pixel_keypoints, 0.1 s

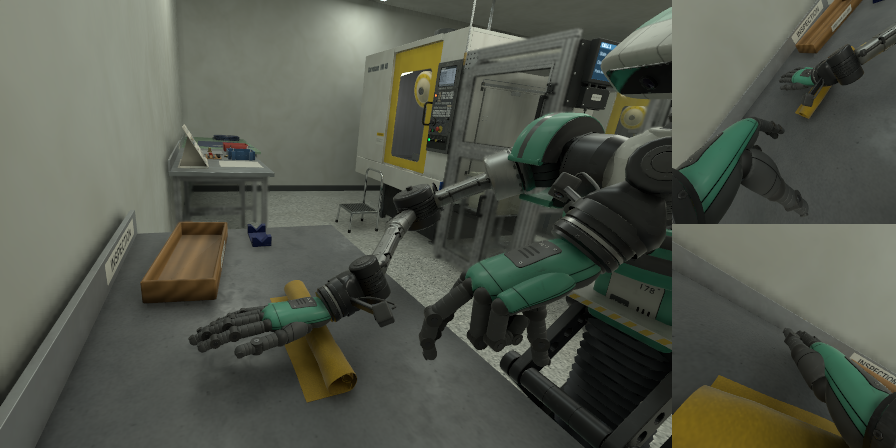R -112 222 495, -45 89 -3, -82 -43 -39, 30, tips 56 103 75, 27 143 97, 4 153 102, -17 145 98, -40 123 85. L 160 135 362, -8 95 30, 99 9 -4, 96, tips 15 12 123, 23 -106 124, 7 -106 125, -10 -40 66, -21 -39 60. Base. Camera 1233, 8 -95 -30

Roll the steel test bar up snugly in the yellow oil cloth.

R492610539469720536444708540t500500500i500500500m500500500r500500500l500500500 L673529502699693502596675501t500500500i500500500m500500500r500500500l500500500 B500500500
